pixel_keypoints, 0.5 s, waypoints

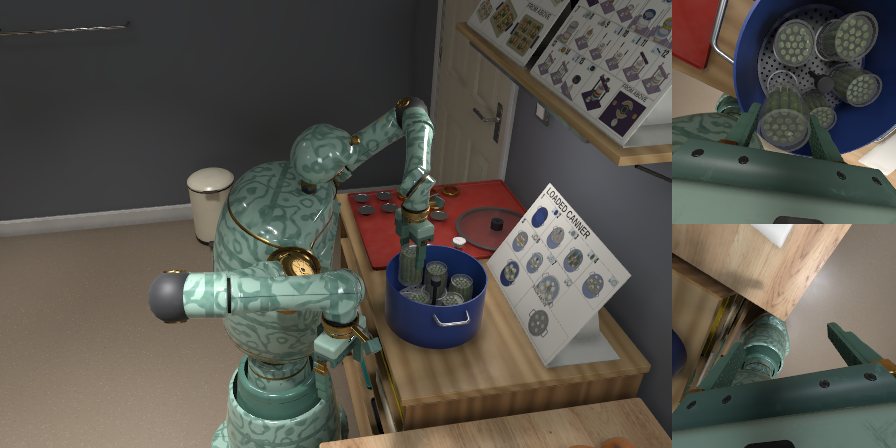R 10 295 1208, 2 84 54, -57 45 -69, 110. L 195 84 1572, 1 84 54, 43 48 -76, 60. Base. Camera 1100, -1 -84 -54

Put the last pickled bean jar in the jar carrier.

R504653500522692500485753500 L575519522580587524566565519 B500500500
